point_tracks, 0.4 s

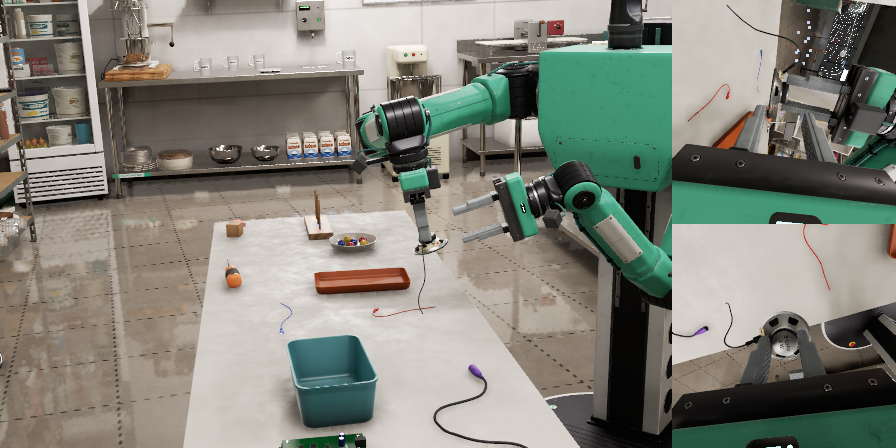R 159 14 1536, 22 94 25, 4 -27 96, 30. L 231 0 1535, -94 32 13, -34 -91 -23, 42. Camera 606, -4 -96 -26
0: (410.2, 167.0, 1.505)
1: (424.2, 234.8, 1.511)
2: (422.4, 227.1, 1.560)
10: (527.4, 201.4, 1.519)
11: (457.6, 207.2, 1.528)
12: (468.3, 238.6, 1.543)

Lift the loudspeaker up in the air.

0: (410.4, 167.1, 1.506)
1: (423.8, 232.5, 1.527)
2: (423.1, 229.4, 1.546)
10: (524.1, 204.3, 1.520)
11: (454.4, 210.0, 1.528)
12: (465.1, 241.5, 1.543)
